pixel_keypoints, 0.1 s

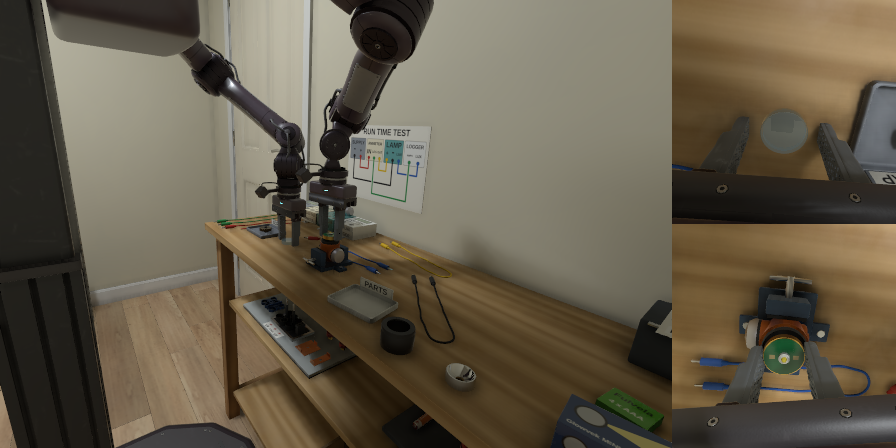R -13 22 804, -4 96 27, -75 -21 63, 36. L -137 42 962, -4 96 27, -63 -23 74, 62. Base. Camera 1117, 4 -96 -27

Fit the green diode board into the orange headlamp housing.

R496440500501517504486510497 L452459500 B500500500
